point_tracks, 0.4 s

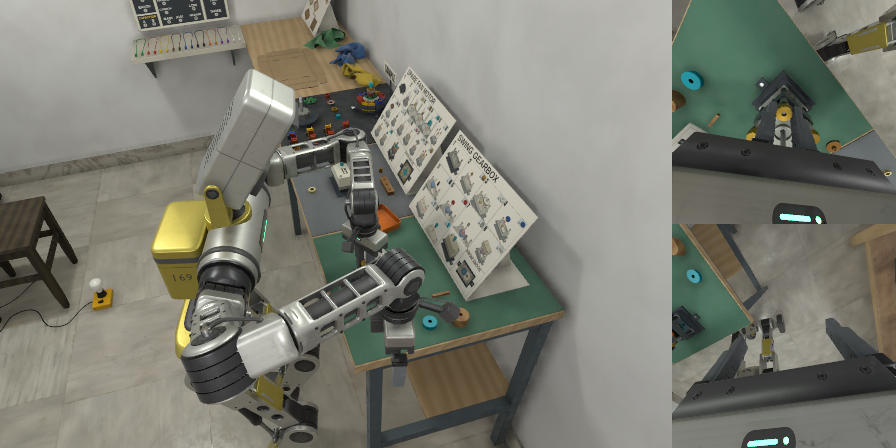R 107 229 878, 5 74 67, 0 67 -74, 110. L 76 101 1266, 5 74 67, -73 -43 53, 20. Base. Camera 1055, -5 -74 -67
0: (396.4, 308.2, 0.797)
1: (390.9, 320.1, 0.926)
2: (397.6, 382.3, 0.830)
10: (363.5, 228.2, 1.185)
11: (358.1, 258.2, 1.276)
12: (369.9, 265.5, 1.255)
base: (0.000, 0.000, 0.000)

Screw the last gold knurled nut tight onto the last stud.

0: (396.4, 308.1, 0.797)
1: (390.9, 320.0, 0.926)
2: (397.6, 382.2, 0.829)
10: (363.3, 228.2, 1.185)
11: (364.1, 259.0, 1.273)
12: (363.8, 264.6, 1.258)
base: (0.000, 0.000, -0.001)
